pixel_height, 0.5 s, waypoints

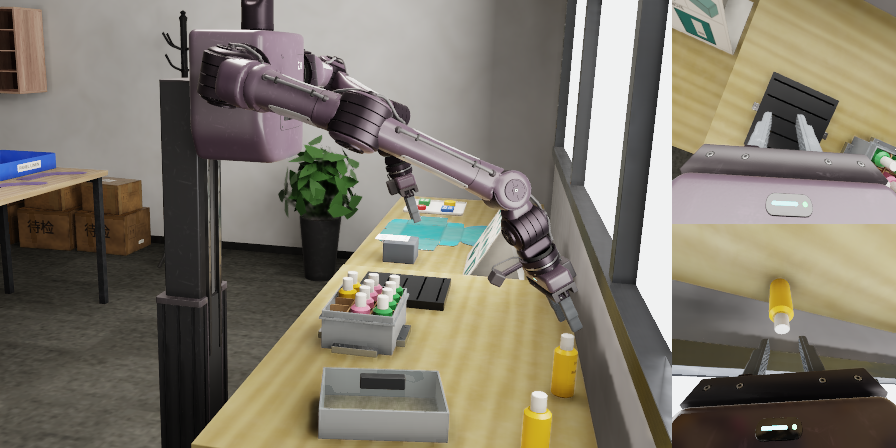R 443 473 1291, 48 87 9, -17 -1 99, 42. L 219 416 1912, 34 94 2, 9 -1 -100, 35. Base. Camera 624, 0 23 97, 100 -2 0

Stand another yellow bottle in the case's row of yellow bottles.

R567330129500501499500 L414215208500500500500 B500500500
